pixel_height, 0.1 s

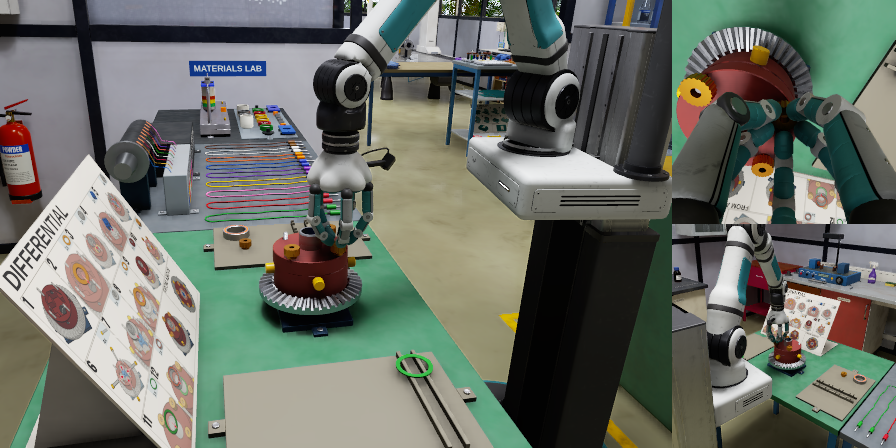R 13 362 851, 0 100 0, -38 0 -93, 18, tips 0 -17 147, 16 -5 147, 10 14 146, -10 13 147, -16 -5 147. Base. Camera 513, 1 37 93, 100 -2 0

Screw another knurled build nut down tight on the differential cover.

R337235150500447500499t500500500i500500500m500500500r500500500l500500500 B500500500
